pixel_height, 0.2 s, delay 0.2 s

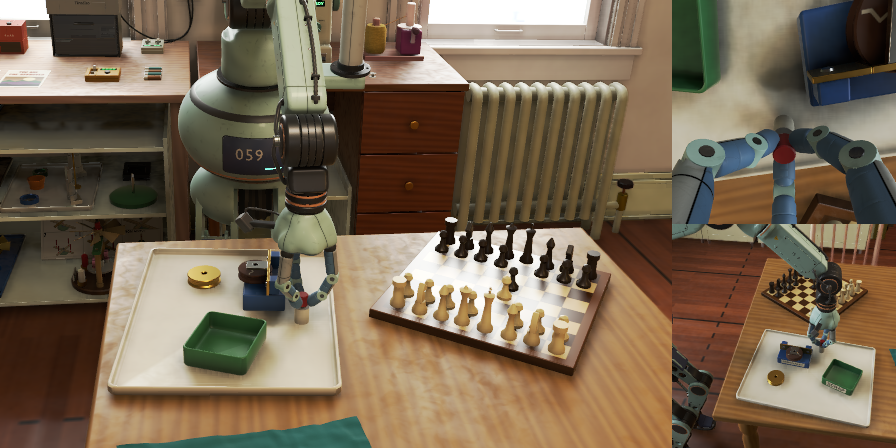R -22 652 1092, 0 100 0, 61 0 79, 10, tips 0 -13 146, 11 6 146, -12 7 146. Base. Camera 702, 2 43 90, 100 -4 0

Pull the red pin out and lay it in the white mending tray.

R301298046500500500490t500499500i499500500m501500500 B500500500
